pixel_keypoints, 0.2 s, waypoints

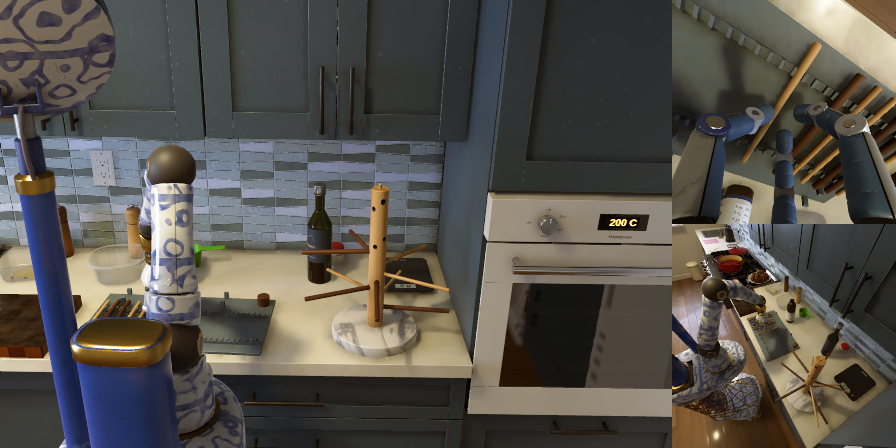R -440 228 1633, -1 92 39, -100 -2 4, 23, tips 0 -20 147, 17 10 146, -16 10 147. Base. Camera 906, 1 -92 -38

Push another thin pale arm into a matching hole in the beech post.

R327575515342637514322636515t500500500i500500500m501500499 B500500500
